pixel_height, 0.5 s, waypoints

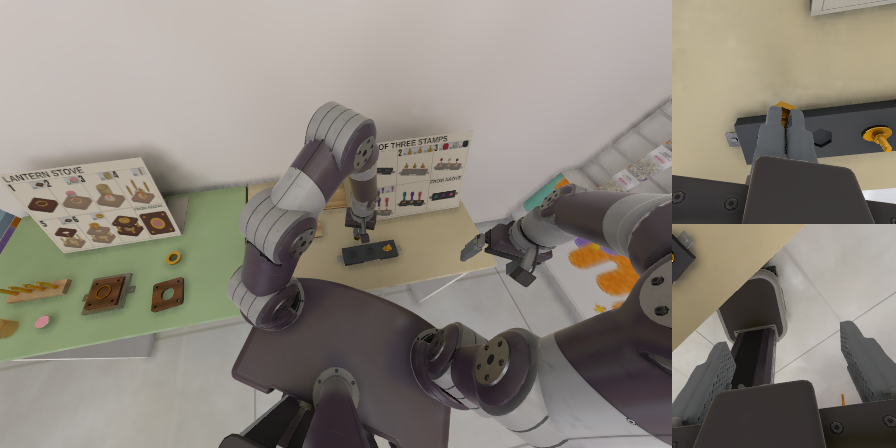R 360 506 190, 0 100 1, 94 0 -33, 94. L 78 708 375, 0 100 1, 99 0 -14, 6. Base. Camera 782, 0 87 50, 100 0 0

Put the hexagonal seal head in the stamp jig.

R487261276499500500500 L371244061499497499494 B499500500
